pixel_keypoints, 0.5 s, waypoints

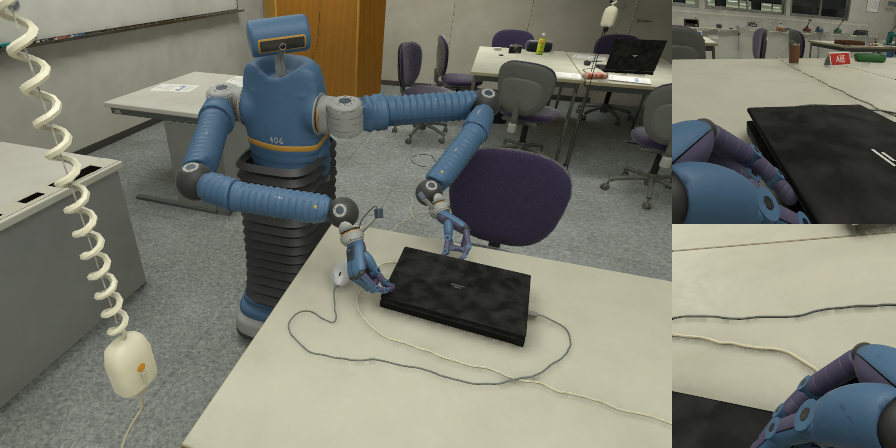R 141 168 1170, 73 65 21, -41 66 -63, 0, tips 17 36 144, 18 46 139, 4 34 75, -9 32 66. L 337 100 1306, -23 93 -30, -91 -9 41, 19, tips 16 -17 144, 13 -68 143, 6 -34 81, -9 -31 70. Camera 1525, 1 -86 -51

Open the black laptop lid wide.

R519555504552593504549602504t499509500i500496500m503500493r500502494 L611490498606546491616546492t498502499i503501500m500500501r500500500
